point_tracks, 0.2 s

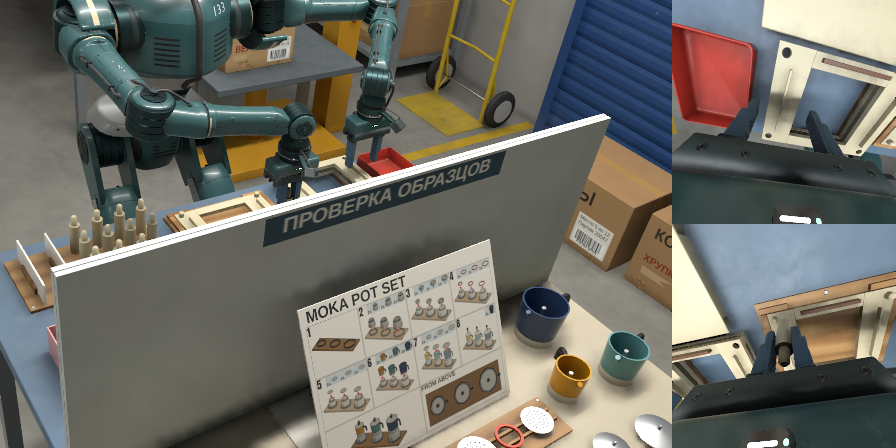R -108 -44 1728, -15 80 58, -80 25 -55, 21. L 63 -159 1938, -14 80 58, -80 25 -55, 66. Base. Camera 1067, 14 -80 -58
0: (292.2, 156.7, 1.658)
1: (293.6, 200.9, 1.739)
2: (278.0, 205.4, 1.717)
10: (368.6, 115.1, 1.869)
11: (346.7, 161.8, 1.914)
12: (374.1, 154.6, 1.961)
base: (0.000, 0.000, 0.000)

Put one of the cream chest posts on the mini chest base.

0: (298.6, 155.6, 1.665)
1: (298.5, 200.1, 1.744)
2: (286.2, 203.7, 1.726)
10: (368.6, 115.0, 1.869)
11: (346.7, 161.8, 1.914)
12: (374.0, 154.6, 1.961)
